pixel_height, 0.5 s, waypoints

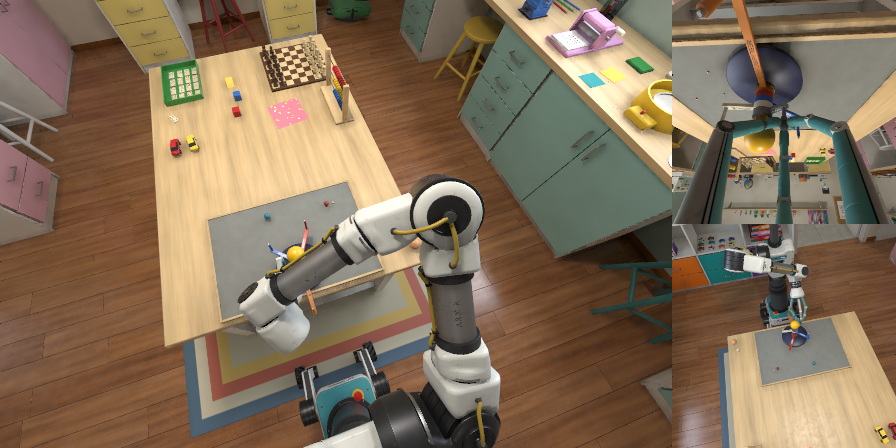R -153 785 221, -18 77 61, -94 -33 13, 11, tips 0 -12 199, 10 6 199, -11 6 200. Base. Camera 927, 0 91 42, 100 0 0

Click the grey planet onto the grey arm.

R283266149499500499504t500497500i501501500m498501500 B500500500
